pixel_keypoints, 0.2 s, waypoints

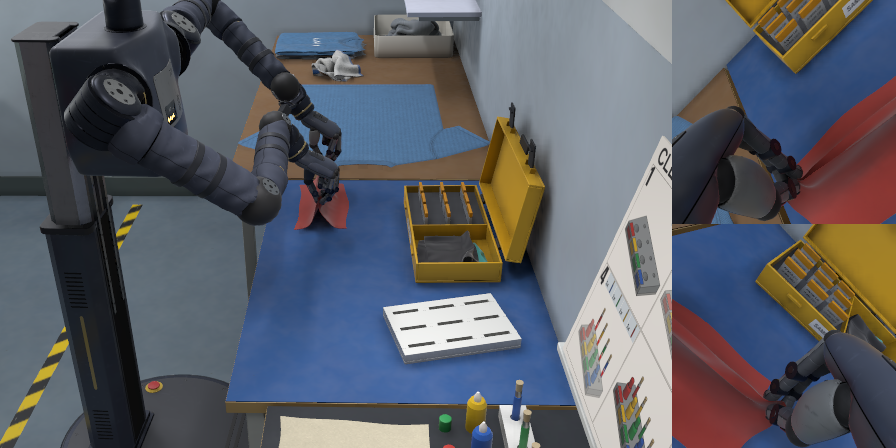R -31 -62 1916, 2 88 48, 99 -7 10, 0, tips 16 35 124, 25 45 124, 6 45 124, -10 43 56, -22 42 51. L -26 -163 2096, 1 88 48, -99 -7 15, 0, tips 14 -37 124, 23 -47 125, 7 -48 124, -10 -43 56, -22 -42 51. Base. Camera 946, -1 -88 -48

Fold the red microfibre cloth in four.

R485371491482441492490440492t503529487i494488494m498488492r500500500l501499501 L488323492483388493494389492t504469486i495515493m497513493r500500500l501501501 B500500501
